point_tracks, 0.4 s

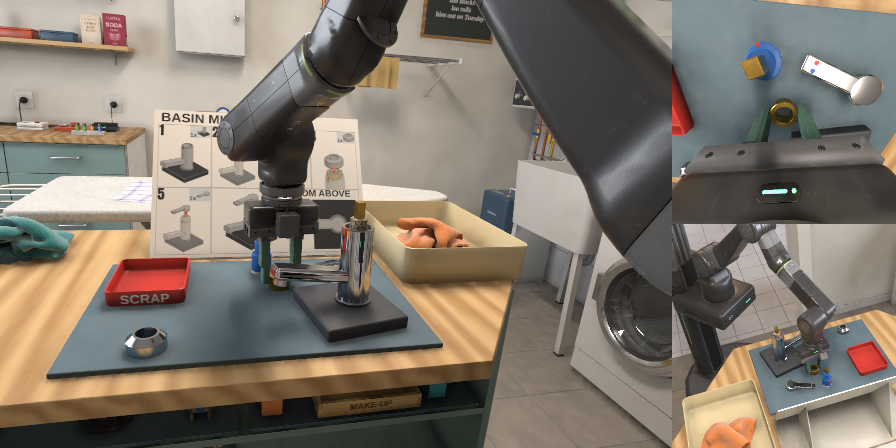R -93 82 737, -6 95 29, 92 -6 39, 37. Camera 330, 6 -95 -29
0: (280.8, 202.1, 0.702)
1: (261.5, 274.5, 0.726)
2: (295.3, 271.1, 0.748)

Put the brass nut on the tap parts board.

0: (280.8, 202.4, 0.702)
1: (255.5, 275.4, 0.722)
2: (301.0, 270.8, 0.752)
